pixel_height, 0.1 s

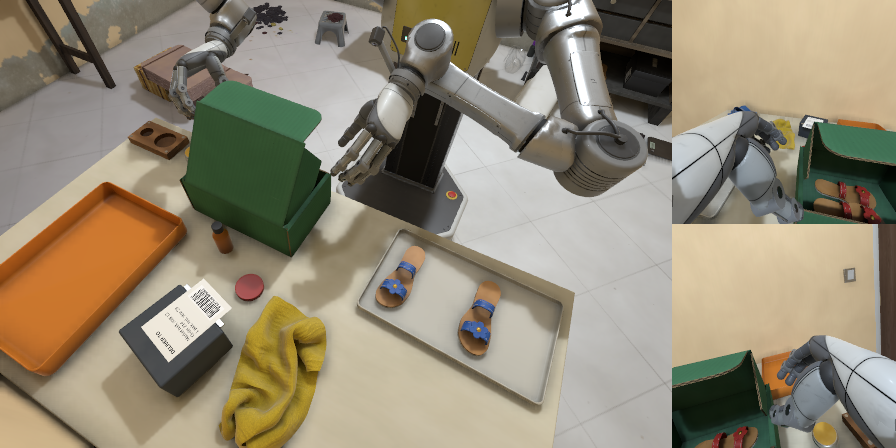R -251 458 608, 21 60 -77, -83 -30 -47, 38, tips 14 23 134, 25 77 135, 6 77 136, -11 78 131. L 20 450 476, -65 75 -10, 3 16 99, 85, tips 10 0 133, 25 -102 135, 6 -102 135, -12 -102 132. Base. Camera 619, 2 81 58, 100 -2 0

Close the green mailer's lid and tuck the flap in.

R200113156493494506501t500501500i500500500m500499500r500499500 L348150188502512488501t500500500i500500500r500500500 B500500500
